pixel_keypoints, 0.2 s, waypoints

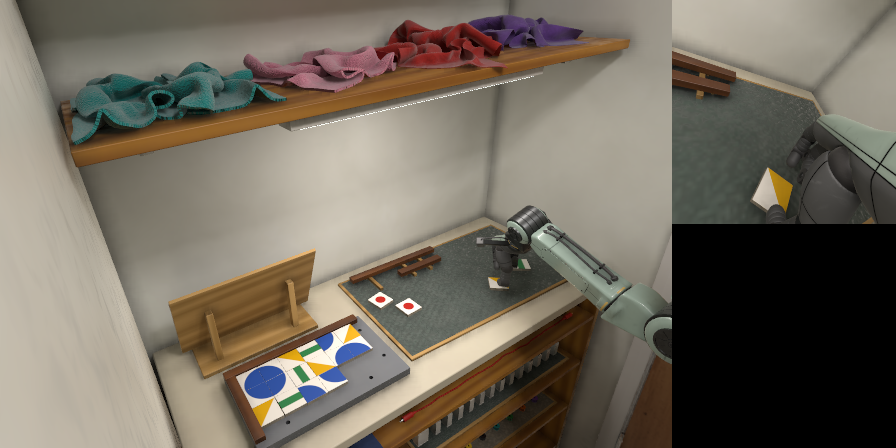R 452 144 1198, 6 88 47, 18 -48 86, 34, tips 20 19 134, 21 93 136, 8 52 90, -14 48 79. Camera 769, -6 -88 -48

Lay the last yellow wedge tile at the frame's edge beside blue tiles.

R666521500662586498659567504t499500500i500500500m500500499r500500500
